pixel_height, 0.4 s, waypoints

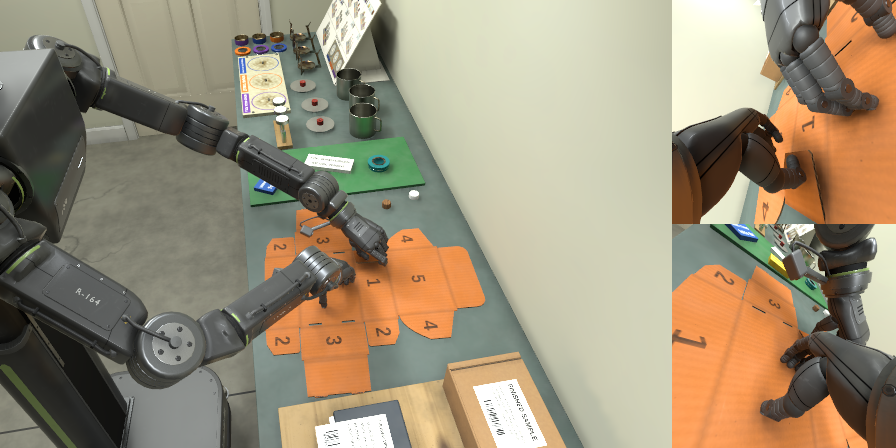R -25 875 711, 0 100 1, 36 -1 93, 55, tips 13 3 104, 17 71 105, 4 72 105, -10 74 102, -24 76 91. L 75 865 788, 40 92 6, -64 23 74, 14, tips 20 -22 89, 14 -61 91, 5 -36 63, -8 -34 55, -18 -33 50. Base. Camera 889, -1 69 72, 100 2 0

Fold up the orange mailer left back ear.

R329294001499500501498t499504500i500501500m500501500r500501500 L376254044500500500505t495505502i500500499m500500500r500501500l501500500 B500500500
